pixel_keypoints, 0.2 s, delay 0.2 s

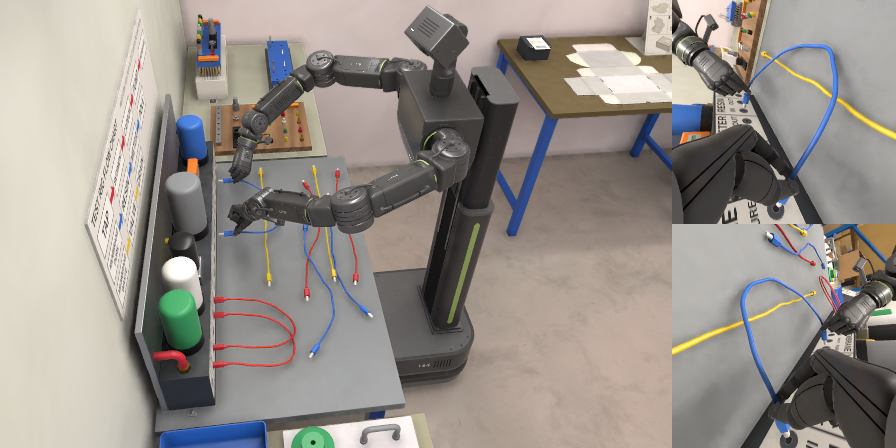R -334 -148 1884, -59 59 56, 21 78 -59, 0, tips 12 31 105, 14 45 106, 5 37 53, -9 36 47, -18 35 43. L -300 21 1710, -52 75 40, 23 58 -78, 0, tips 12 -31 105, 13 -46 106, 6 -38 53, -8 -36 47, -18 -35 43. Base. Camera 1279, 4 -72 -69

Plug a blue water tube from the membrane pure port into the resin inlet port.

R416397500397429500398435500t501513496i502487495m500500500r500500500l500500500 L418463500398512500398506500t502487496i502513495m500500500r500501500l500500500 B500500500
